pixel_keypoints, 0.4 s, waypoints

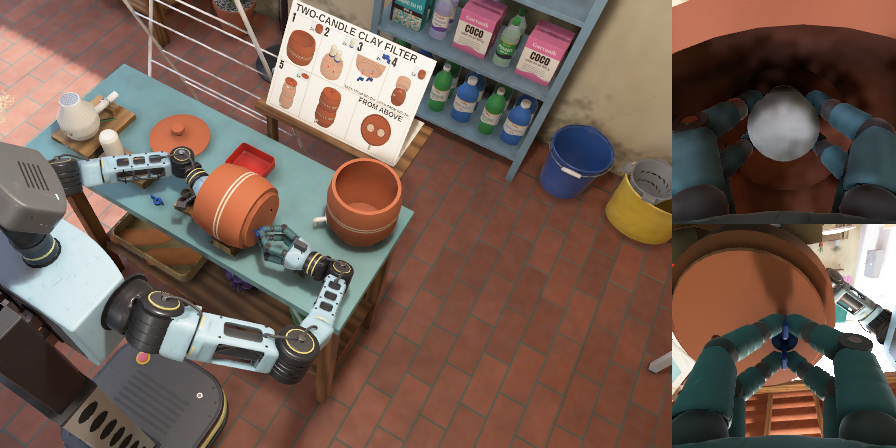R -184 31 1466, -86 -46 23, -50 64 -58, 0, tips 19 -6 131, 19 8 130, -19 7 130, -19 -7 130. L -274 -20 1488, 66 67 -33, 1 43 90, 33, tips 19 24 130, 19 -25 130, -19 -25 130, -19 25 130. Base. Camera 2194, 6 -53 -85

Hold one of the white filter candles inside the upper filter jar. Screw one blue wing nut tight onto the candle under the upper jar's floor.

R468550499431515500427521499t500525485i500460466m500460463r500539466 L368443499397492495394483504t499479493i502536482m502536482r502465483 B500500500
